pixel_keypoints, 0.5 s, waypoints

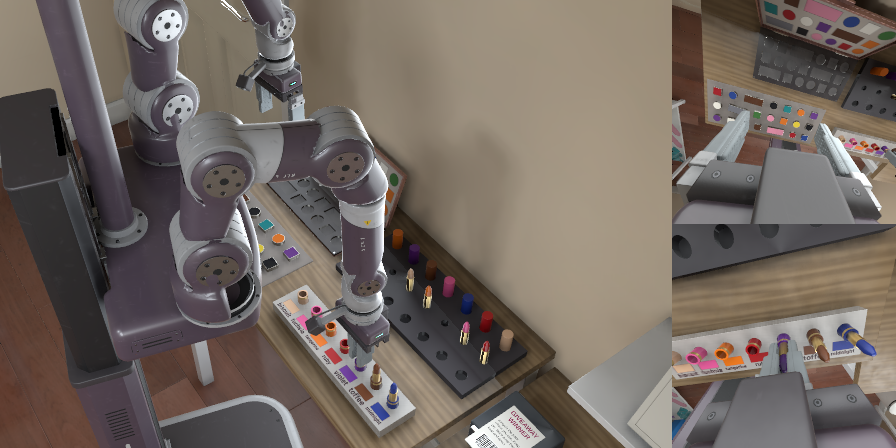R 44 234 1454, 0 71 71, 58 58 -57, 13. L -112 -217 1638, 1 70 71, 64 54 -55, 94. Base. Camera 1260, -1 -71 -71

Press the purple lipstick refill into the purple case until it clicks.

R525630501520688498527699503 L441265500460359500428320500 B500500500
